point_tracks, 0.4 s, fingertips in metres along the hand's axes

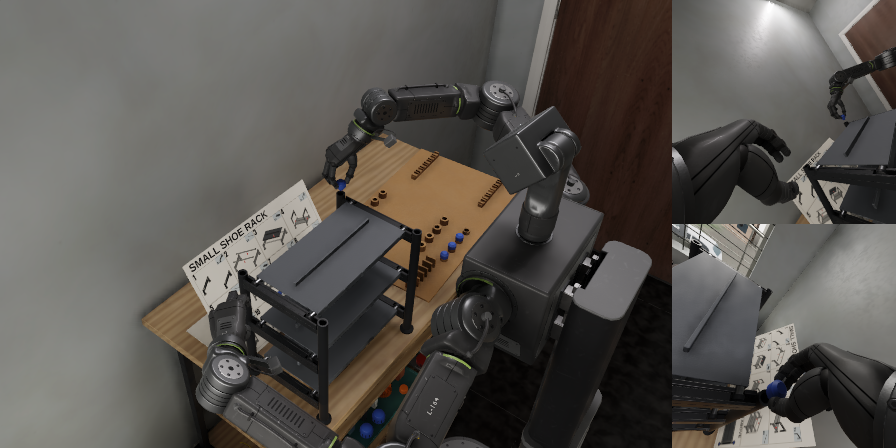R 12 -102 1646, -1 76 65, -91 26 -32, 16, tips 13 25 104, 20 55 105, 5 53 105, -9 36 47, -18 35 42. L -162 168 1256, 12 10 99, 21 97 -12, 31, tips 8 -18 104, 18 -61 105, 4 -62 105, -8 -34 56, -18 -33 50. Base. Camera 1407, 0 -74 -67
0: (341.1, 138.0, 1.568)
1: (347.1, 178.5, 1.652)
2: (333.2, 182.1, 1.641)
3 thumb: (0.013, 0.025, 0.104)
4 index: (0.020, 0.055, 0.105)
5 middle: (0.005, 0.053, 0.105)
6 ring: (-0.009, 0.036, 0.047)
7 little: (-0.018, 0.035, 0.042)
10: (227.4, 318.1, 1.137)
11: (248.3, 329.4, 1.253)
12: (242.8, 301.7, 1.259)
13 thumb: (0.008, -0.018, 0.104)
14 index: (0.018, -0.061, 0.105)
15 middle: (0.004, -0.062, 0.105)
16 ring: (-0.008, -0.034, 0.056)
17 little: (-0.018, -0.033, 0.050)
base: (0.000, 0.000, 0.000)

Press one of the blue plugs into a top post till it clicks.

0: (340.8, 139.7, 1.572)
1: (344.0, 180.8, 1.654)
2: (335.9, 182.9, 1.647)
3 thumb: (0.015, 0.042, 0.097)
4 index: (0.018, 0.043, 0.101)
5 middle: (0.005, 0.047, 0.102)
6 ring: (-0.009, 0.037, 0.046)
7 little: (-0.018, 0.035, 0.043)
10: (227.5, 317.9, 1.137)
11: (248.3, 329.2, 1.253)
12: (242.9, 301.7, 1.259)
13 thumb: (0.008, -0.017, 0.104)
14 index: (0.018, -0.062, 0.105)
16 ring: (-0.008, -0.034, 0.055)
17 little: (-0.017, -0.033, 0.050)
